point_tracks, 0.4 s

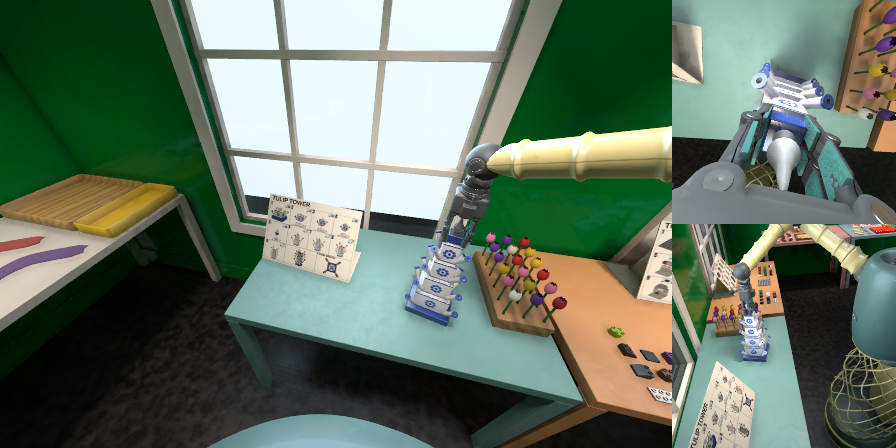R 357 35 702, 0 79 62, 90 27 -35, 40. Base. Camera 794, 0 -79 -61
0: (468.6, 200.6, 0.628)
1: (444.0, 231.7, 0.712)
2: (465.4, 237.5, 0.691)
base: (0.000, 0.000, 0.000)

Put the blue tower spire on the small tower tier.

0: (468.4, 200.7, 0.628)
1: (441.1, 231.0, 0.715)
2: (468.1, 238.4, 0.689)
